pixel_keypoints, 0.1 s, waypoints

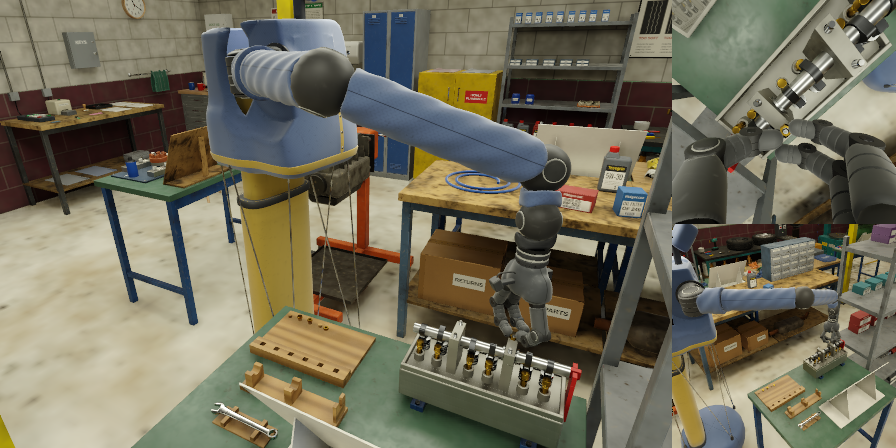R 379 235 900, 1 92 39, -23 -38 90, 0, tips 0 -13 159, 15 15 162, -15 1 155. Camera 763, -2 -91 -41

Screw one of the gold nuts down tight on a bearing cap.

R689593500680671500679662500t500515489i500483490m500497498
